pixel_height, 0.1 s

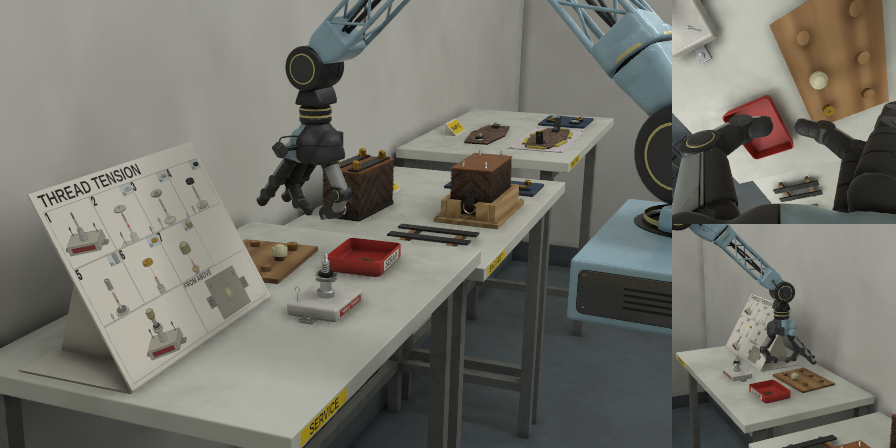R -35 474 1786, 1 100 0, -68 1 73, 26, tips 0 -26 158, 30 124 157, 0 24 160, -30 122 159. Camera 578, 0 27 96, 100 0 0

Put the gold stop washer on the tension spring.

R307216087501528500501t500500500i500500500m500500500r500504496
